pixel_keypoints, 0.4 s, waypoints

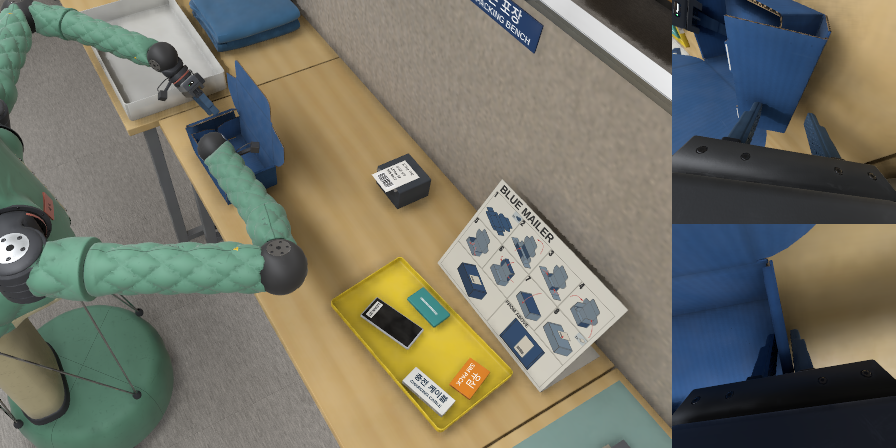R -234 -107 1839, 43 45 78, 52 59 -62, 20. L -381 -347 1931, 61 68 41, -41 -17 90, 60. Base. Camera 1421, 1 -61 -79

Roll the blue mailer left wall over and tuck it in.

R397414502418441501423449504 L352306490380347490386347489 B500500500
